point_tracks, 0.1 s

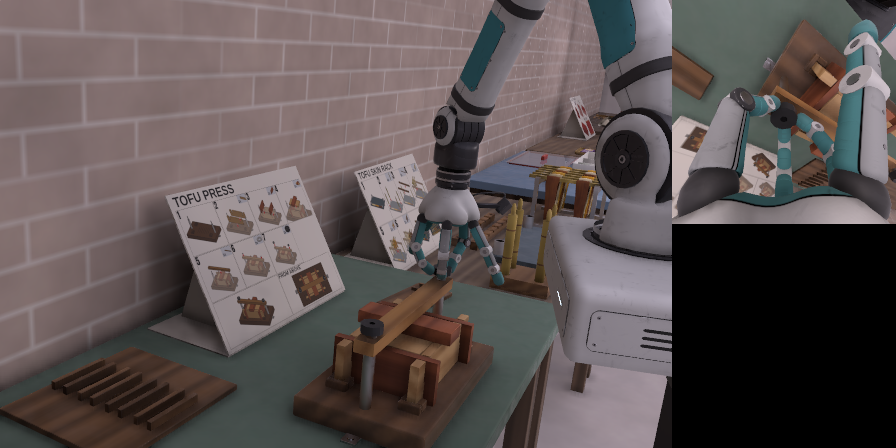R 190 78 1261, -7 96 26, -74 13 -67, 27, tips 0 -21 146, 97 -32 142, 13 18 146, -12 18 145, -97 -32 141. Base. Camera 563, 7 -96 -26
0: (449.1, 201.5, 1.230)
1: (449.8, 264.6, 1.277)
2: (433.0, 269.0, 1.246)
3: (0.000, -0.021, 0.146)
4: (0.097, -0.032, 0.142)
5: (0.013, 0.018, 0.146)
6: (-0.012, 0.018, 0.145)
7: (-0.097, -0.032, 0.141)
base: (0.000, 0.000, 0.000)

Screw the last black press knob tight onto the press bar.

0: (449.3, 200.8, 1.230)
1: (450.1, 265.9, 1.266)
2: (433.3, 266.4, 1.257)
3: (0.000, -0.011, 0.140)
4: (0.097, -0.032, 0.141)
5: (0.006, 0.010, 0.141)
6: (-0.007, 0.011, 0.141)
7: (-0.093, -0.030, 0.143)
